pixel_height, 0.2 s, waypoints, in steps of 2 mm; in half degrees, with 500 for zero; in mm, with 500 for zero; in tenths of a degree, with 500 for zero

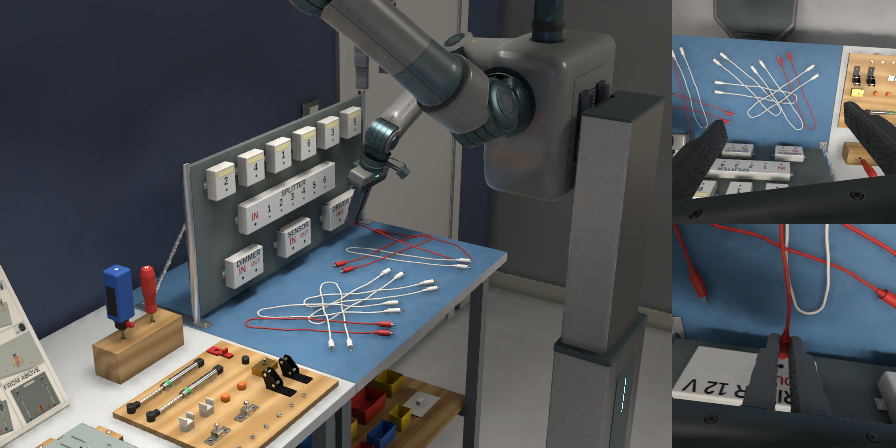R 36 930 2275, -28 94 19, -55 0 -84, 11. L 72 439 1833, 0 100 0, -36 0 -93, 128. Base. Camera 1909, 0 38 92, 100 1 0

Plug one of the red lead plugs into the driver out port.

R351218489500500500489 L373074735 B500500500
